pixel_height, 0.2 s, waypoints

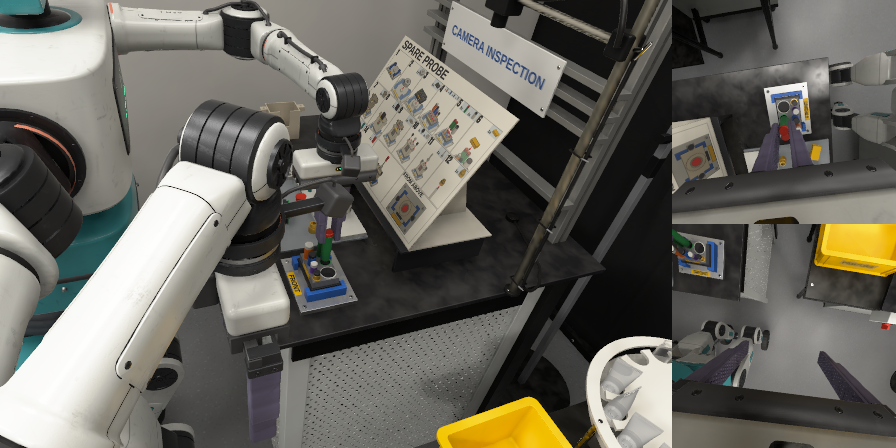R -53 429 283, 0 100 0, 35 0 -93, 128. L 37 536 634, 0 100 0, -94 0 -35, 17. Base. Camera 653, 6 63 78, 100 -9 0

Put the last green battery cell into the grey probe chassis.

R246366224 L327234112500500500491 B500500500
